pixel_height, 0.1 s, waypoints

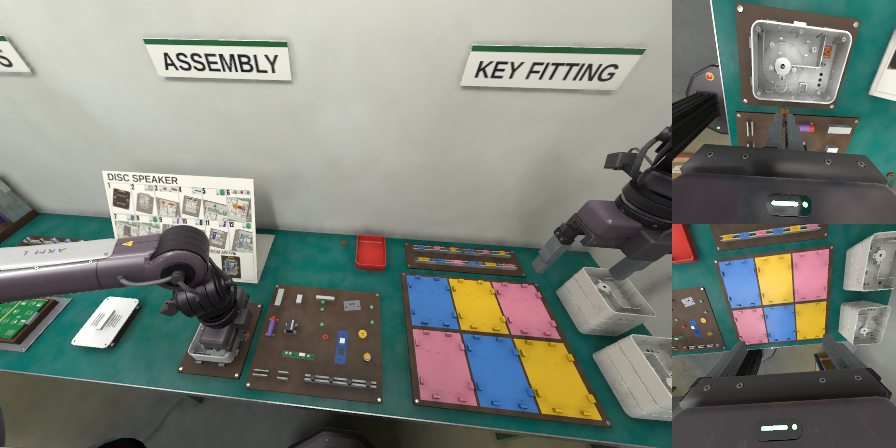R 393 340 237, 0 100 0, 99 0 -11, 110. L -212 576 225, 1 100 7, 9 -7 99, 4. Base. Camera 645, 0 71 70, 100 0 0

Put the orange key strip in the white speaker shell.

R579267305 L230310070503500500496 B500500500
